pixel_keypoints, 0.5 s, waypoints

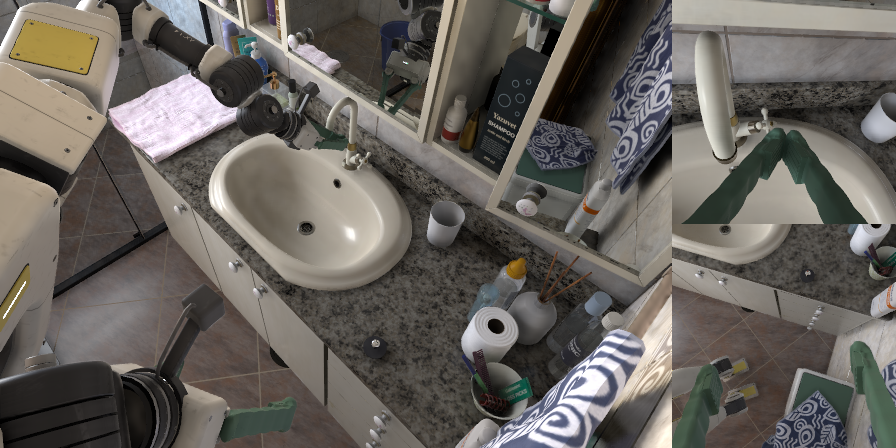R -119 183 487, 17 25 95, 94 26 -23, 124. L 11 -202 1107, 68 9 73, 49 69 -54, 0. Camera 1770, 2 -62 -79

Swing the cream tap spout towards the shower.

R333774500 L468357507506378507502371507
